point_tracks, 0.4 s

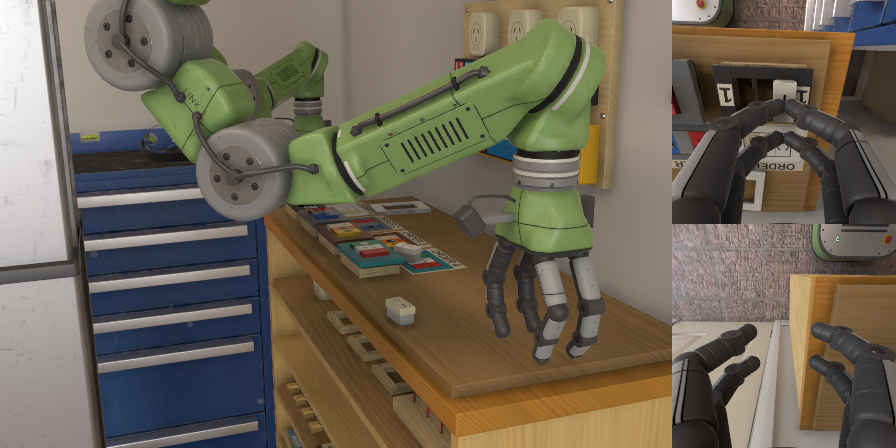R 198 108 735, 2 97 25, -33 -23 92, 50, tips 18 -33 146, 18 33 147, -18 34 146, -18 -34 147. L -55 -85 1603, 2 97 25, -31 -23 92, 0, tips 19 7 147, 18 -6 147, -18 -7 147, -18 7 147. Base. Camera 391, -2 -97 -25
0: (542.3, 214.3, 0.705)
1: (558.1, 346.6, 0.703)
2: (516.8, 320.6, 0.767)
3: (0.018, -0.033, 0.146)
4: (0.018, 0.033, 0.147)
5: (-0.018, 0.034, 0.146)
6: (-0.018, -0.034, 0.147)
10: (307.5, 127.1, 1.573)
11: (308.0, 182.3, 1.612)
12: (310.6, 184.0, 1.594)
13: (0.019, 0.007, 0.147)
14: (0.018, -0.006, 0.147)
15: (-0.018, -0.007, 0.147)
16: (-0.018, 0.007, 0.147)
base: (0.000, 0.000, 0.000)

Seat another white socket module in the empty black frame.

0: (542.7, 214.6, 0.705)
1: (558.6, 347.1, 0.702)
2: (517.0, 321.0, 0.767)
3: (0.018, -0.033, 0.147)
6: (-0.018, -0.033, 0.147)
10: (306.8, 139.7, 1.574)
11: (307.4, 194.6, 1.613)
12: (310.0, 196.5, 1.595)
13: (0.018, -0.003, 0.142)
14: (0.018, 0.010, 0.140)
15: (-0.018, 0.007, 0.140)
16: (-0.018, -0.007, 0.140)
